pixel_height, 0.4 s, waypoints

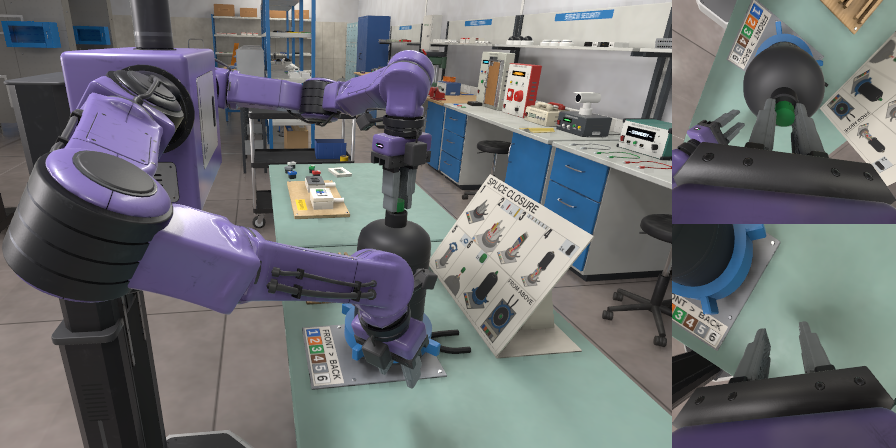R 109 470 565, 25 91 32, 79 -1 -61, 38. L 117 267 770, 0 100 0, 84 0 55, 23. Base. Camera 583, 1 38 93, 100 -2 0

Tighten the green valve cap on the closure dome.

R398369113 L396204310500546500477 B500500500
